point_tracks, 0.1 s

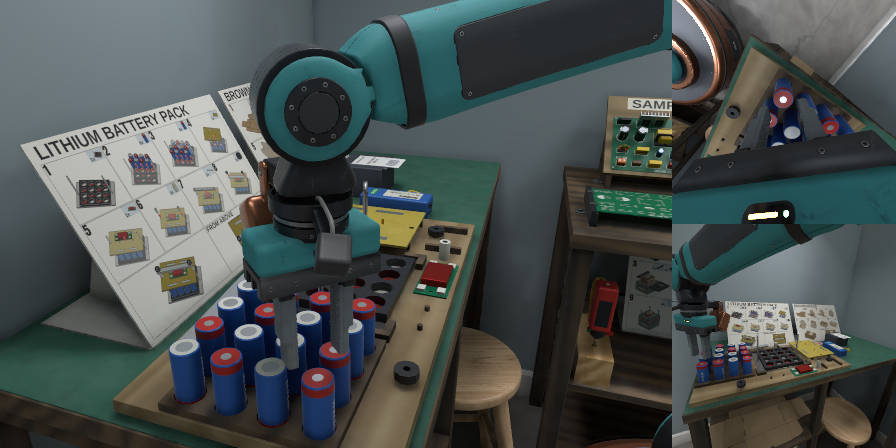R -19 113 491, 1 92 38, -90 18 -40, 40. Camera 1217, -1 -92 -38
0: (310.4, 225.1, 0.445)
1: (342.8, 335.6, 0.503)
2: (283.9, 353.1, 0.479)

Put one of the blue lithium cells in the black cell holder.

0: (311.1, 228.3, 0.446)
1: (343.0, 338.1, 0.504)
2: (284.3, 355.7, 0.480)
